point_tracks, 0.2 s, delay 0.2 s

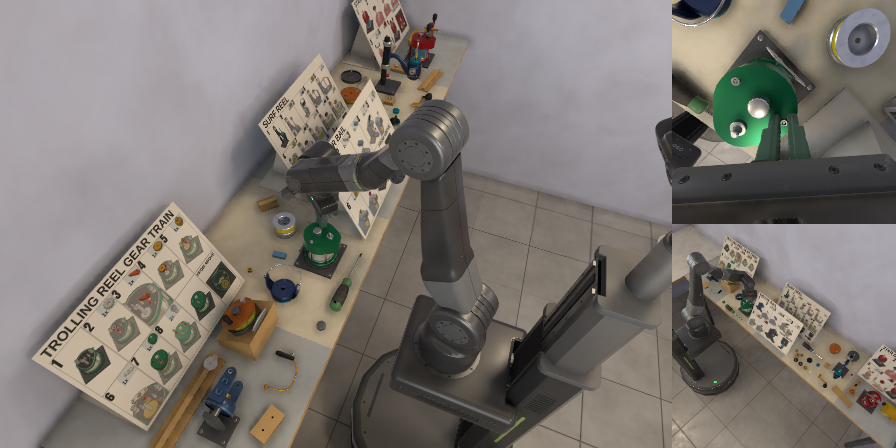R -40 -6 1180, 0 64 77, -44 -69 57, 8. Base. Camera 1822, 0 -64 -77
0: (319.6, 190.2, 1.087)
1: (322.8, 224.2, 1.172)
2: (318.5, 217.2, 1.188)
base: (0.000, 0.000, 0.000)

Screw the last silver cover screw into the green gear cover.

0: (319.4, 190.2, 1.087)
1: (323.8, 226.1, 1.167)
2: (317.1, 215.3, 1.191)
